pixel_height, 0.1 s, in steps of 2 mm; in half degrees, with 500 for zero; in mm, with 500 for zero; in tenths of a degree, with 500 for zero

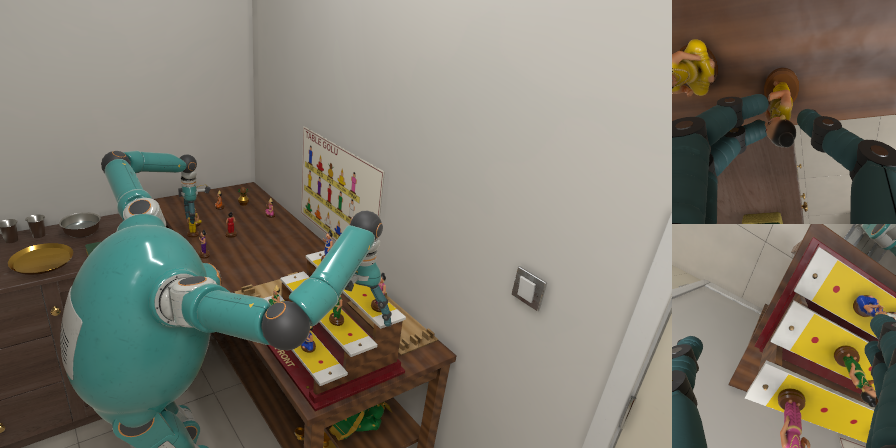R 99 768 1049, 1 100 1, -89 1 45, 126, tips 0 -75 145, 12 75 146, -12 74 146. L -536 975 1915, 0 100 0, 37 1 -93, 22, tips 0 19 145, 12 -20 146, -12 -20 146. Base. Camera 1907, 2 45 89, 100 -5 0

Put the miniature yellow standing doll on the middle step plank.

Rt500499500i500500500m500500500 L190217466500500500492t500495500i500503500m500503500 B500500500
